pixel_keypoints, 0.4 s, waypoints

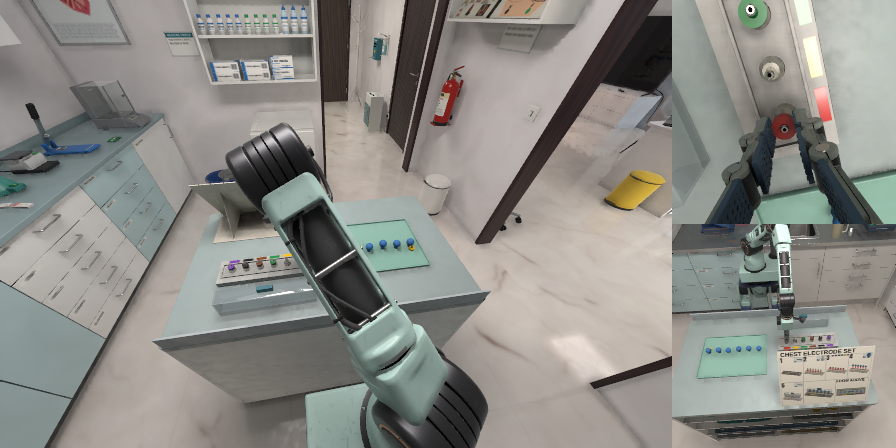R -136 109 823, 1 73 68, -16 -67 73, 21. Base. Camera 1572, 0 -73 -68

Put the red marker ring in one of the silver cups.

R459511509463550513463541503 B500499500
